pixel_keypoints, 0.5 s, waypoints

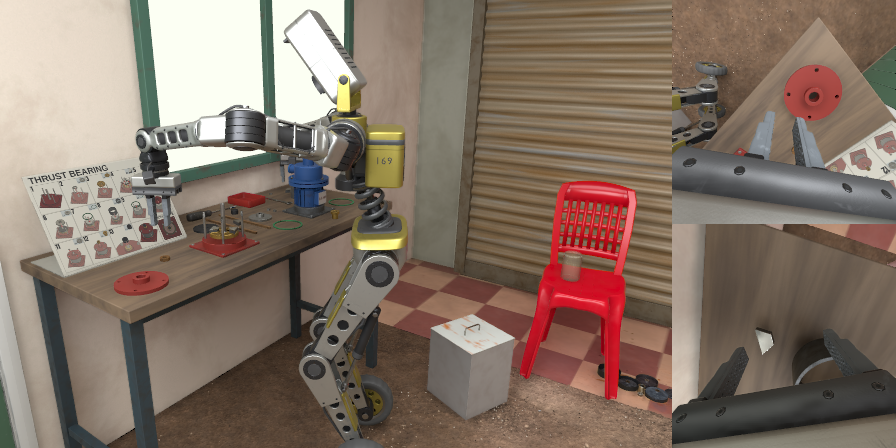R -183 -199 2361, 1 92 39, 99 4 -13, 94. L -451 -8 1361, 0 95 30, -100 -3 9, 24. Base. Camera 591, 0 -95 -31

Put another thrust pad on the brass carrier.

R453392500446432499463432501 L320426500 B500500500
